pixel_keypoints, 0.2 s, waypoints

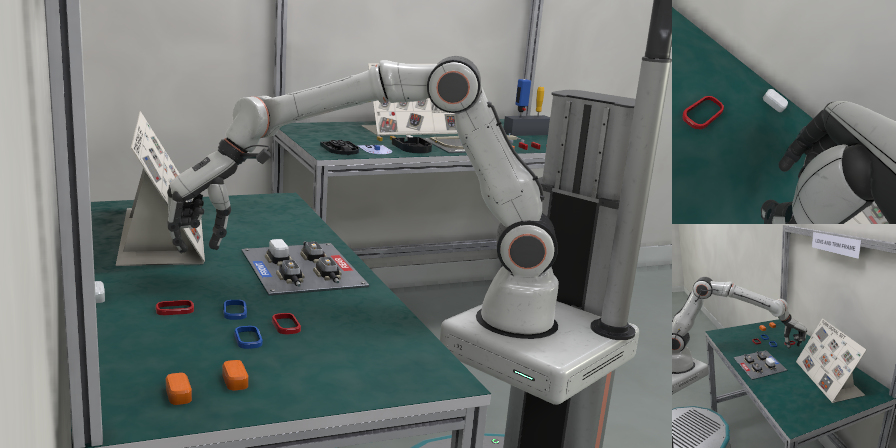R -291 39 1713, -3 95 32, -94 8 -32, 26, tips 22 34 176, 22 100 178, 9 61 105, -14 57 94, -30 55 85. Base. Camera 1459, 4 -95 -31

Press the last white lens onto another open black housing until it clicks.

R338451482348531481328534482t500500500i500499500m500501500r500500500l500500500 B500500500
